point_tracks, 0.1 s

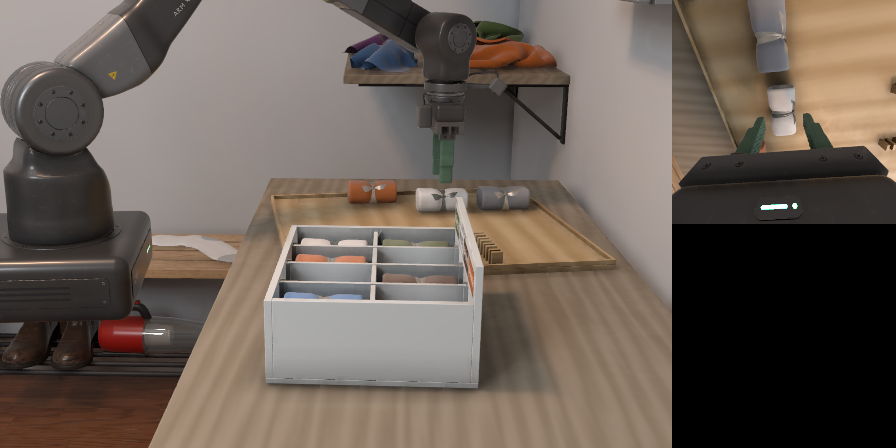R 179 -88 1528, 0 96 28, 7 28 -96, 54. Base. Camera 419, 0 -96 -28
0: (443.8, 99.5, 1.495)
1: (437.3, 165.8, 1.563)
2: (445.3, 175.5, 1.492)
base: (0.000, 0.000, 0.000)

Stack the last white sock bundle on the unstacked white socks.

0: (443.9, 102.7, 1.497)
1: (437.4, 168.8, 1.565)
2: (445.4, 178.7, 1.494)
